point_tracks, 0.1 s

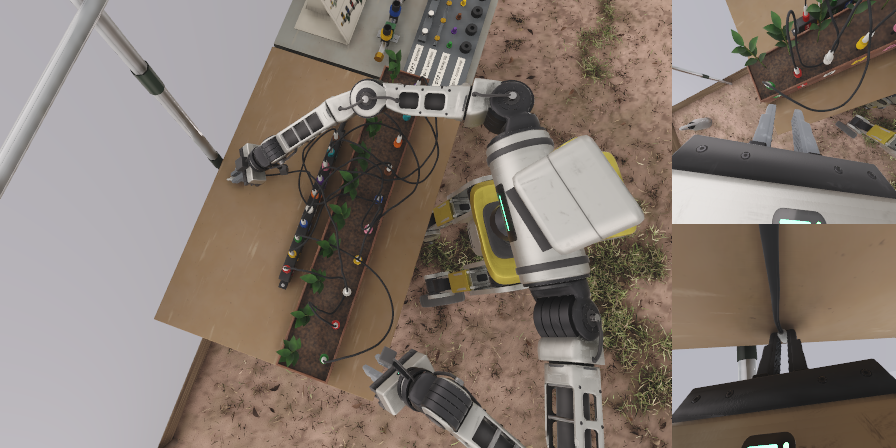R -303 -142 1172, -67 27 69, 18 96 -20, 11. L 80 289 792, -44 4 90, 77 -49 40, 24. Base. Camera 1135, 0 -20 -98
0: (256.1, 161.0, 1.089)
1: (234.3, 171.3, 1.175)
2: (235.7, 180.9, 1.169)
10: (410.3, 383.8, 0.684)
11: (381.9, 357.7, 0.801)
12: (366.2, 371.5, 0.783)
base: (0.000, 0.000, 0.000)

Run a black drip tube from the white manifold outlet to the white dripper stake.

0: (256.3, 161.4, 1.089)
1: (234.9, 173.3, 1.174)
2: (235.8, 179.5, 1.170)
10: (409.9, 383.7, 0.685)
11: (381.5, 357.7, 0.801)
12: (365.9, 371.4, 0.783)
